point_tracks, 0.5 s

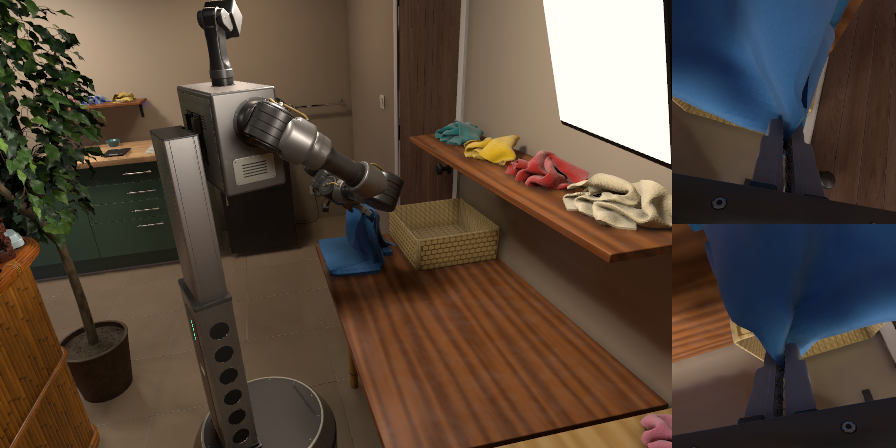R 117 -44 1593, 77 49 42, -18 -46 87, 4. L 82 -119 1773, 78 54 31, -17 -30 94, 5. Base. Camera 822, -6 -92 -40
0: (342.1, 193.8, 1.543)
1: (367.8, 212.4, 1.583)
2: (366.2, 209.4, 1.604)
10: (331.9, 176.7, 1.735)
11: (354.4, 192.9, 1.784)
12: (355.7, 194.3, 1.761)
base: (0.000, 0.000, 0.000)

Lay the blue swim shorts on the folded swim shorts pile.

0: (331.3, 201.9, 1.548)
1: (355.9, 221.5, 1.590)
2: (354.5, 218.6, 1.610)
10: (322.4, 184.1, 1.740)
11: (344.3, 201.4, 1.788)
12: (345.2, 202.7, 1.769)
